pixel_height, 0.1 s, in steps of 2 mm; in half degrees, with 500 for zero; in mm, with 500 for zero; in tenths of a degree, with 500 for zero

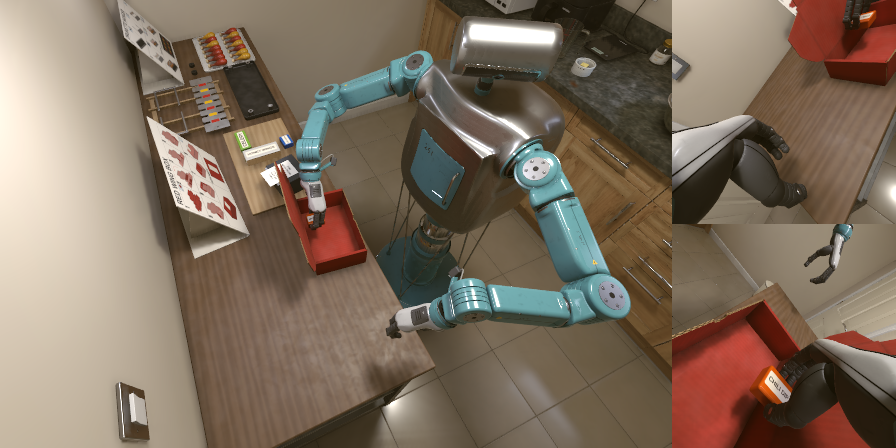R -78 917 642, -20 98 -5, 28 1 -96, 37, tips 15 20 124, 21 72 125, 4 73 125. L 178 849 265, 14 99 1, 99 -14 6, 50, tips 15 -15 124, 21 -80 125, 4 -79 125. Base. Camera 1897, -1 83 56, 100 1 0

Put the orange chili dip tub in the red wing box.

R314227470499500500485t501510498i500493498m500497499 L410328524500500500501t500500500i500500500m500500500 B500500500
